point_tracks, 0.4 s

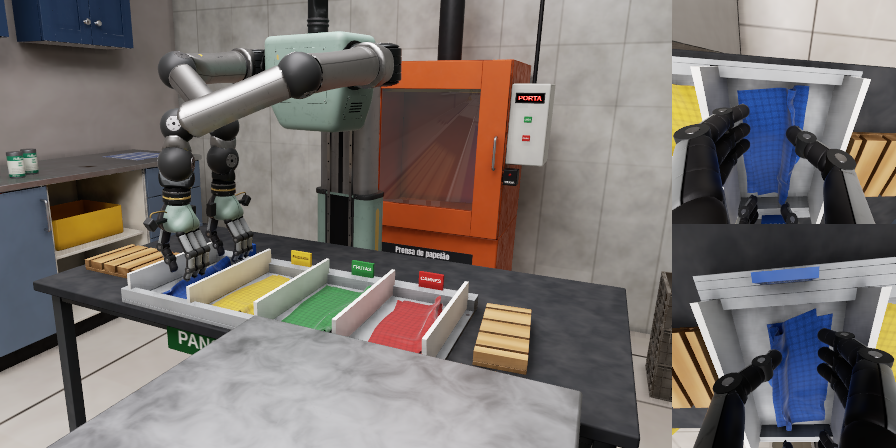R -283 67 1337, -4 96 27, 89 15 -42, 41, tips 0 -11 145, 23 46 147, 0 47 147, -23 47 146. L -356 94 1182, -7 96 26, -89 -18 42, 41, tips 0 12 145, 23 -47 147, 0 -47 146, -23 -48 147. Base. Camera 460, 1 -97 -25
0: (222.8, 203.2, 1.305)
1: (214.2, 247.1, 1.350)
2: (233.5, 251.2, 1.324)
3: (0.000, -0.011, 0.145)
4: (0.023, 0.046, 0.147)
5: (0.000, 0.047, 0.147)
6: (-0.023, 0.047, 0.146)
10: (176.1, 213.3, 1.150)
11: (166.4, 262.1, 1.195)
12: (187.2, 267.8, 1.169)
13: (0.000, 0.012, 0.145)
14: (0.023, -0.047, 0.147)
15: (0.000, -0.047, 0.146)
16: (-0.023, -0.048, 0.147)
base: (0.000, 0.000, 0.000)

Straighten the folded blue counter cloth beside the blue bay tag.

0: (223.3, 210.1, 1.308)
1: (216.1, 254.3, 1.352)
2: (235.5, 257.8, 1.325)
4: (0.023, 0.047, 0.147)
6: (-0.023, 0.047, 0.147)
10: (175.9, 223.8, 1.157)
11: (168.4, 273.1, 1.199)
12: (189.0, 277.7, 1.173)
16: (-0.023, -0.049, 0.147)
base: (0.000, 0.000, -0.001)
